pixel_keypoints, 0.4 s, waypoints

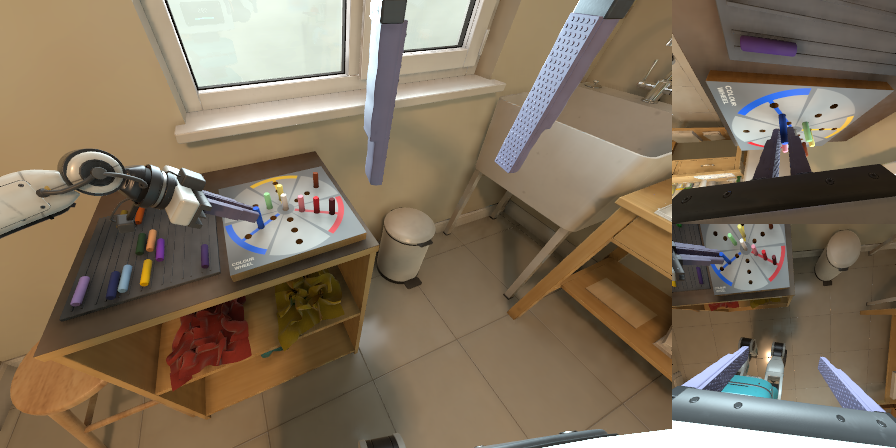R 105 -60 238, 0 70 71, 99 -11 10, 128. L -193 -23 551, 56 19 80, -61 -56 56, 13. Base. Camera 451, 0 -70 -71

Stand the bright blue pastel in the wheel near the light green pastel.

R668153500 L362471525411483526419499516 B500500500
